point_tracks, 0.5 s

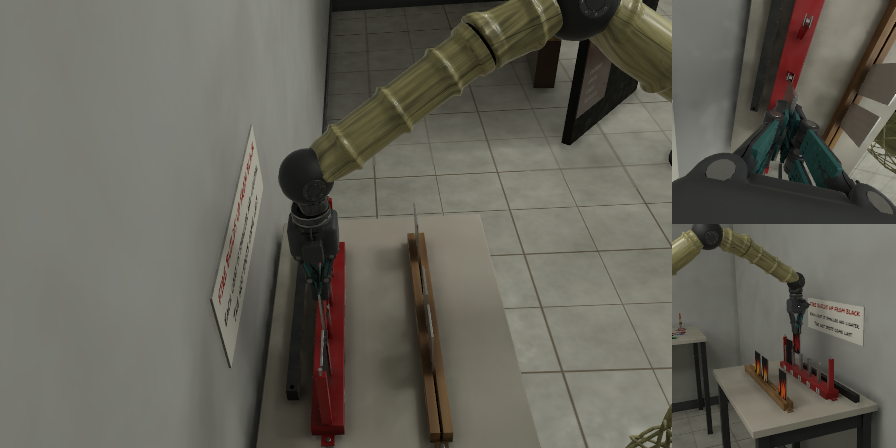R -28 106 1119, 8 78 62, 100 -5 -7, 3. Base. Camera 1009, -7 -77 -63
0: (312.6, 230.9, 1.044)
1: (313.0, 283.3, 1.120)
2: (326.0, 282.7, 1.118)
base: (0.000, 0.000, 0.000)

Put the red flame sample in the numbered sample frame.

0: (316.0, 258.4, 1.084)
1: (316.8, 307.2, 1.159)
2: (327.7, 306.8, 1.158)
